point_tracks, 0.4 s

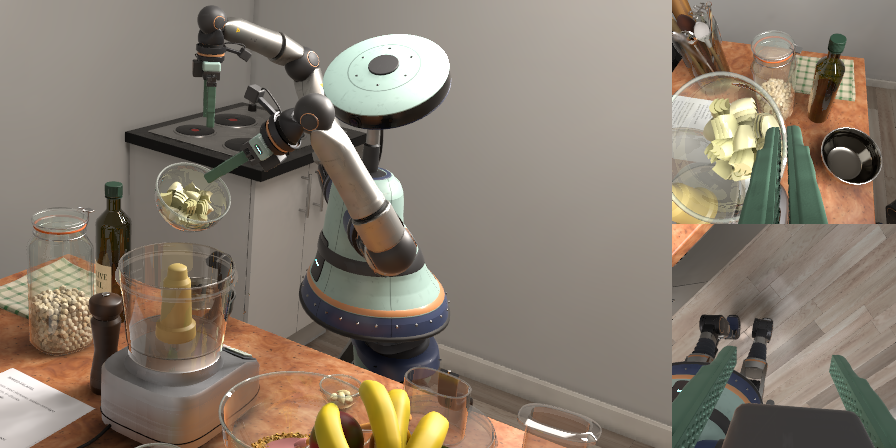R -303 -254 2250, -8 93 36, -21 -37 91, 80. L -213 -86 1652, -78 41 48, 33 -38 86, 5. Camera 1901, 8 -93 -36
0: (209.4, 66.1, 2.208)
1: (209.5, 121.8, 2.205)
2: (205.7, 110.6, 2.296)
10: (264.1, 142.7, 1.595)
11: (216.1, 171.1, 1.663)
12: (209.8, 175.9, 1.641)

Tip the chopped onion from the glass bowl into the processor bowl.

0: (209.4, 66.0, 2.208)
1: (209.5, 121.7, 2.205)
2: (205.7, 110.6, 2.296)
10: (236.8, 157.6, 1.557)
11: (183.0, 178.9, 1.619)
12: (178.0, 183.7, 1.602)
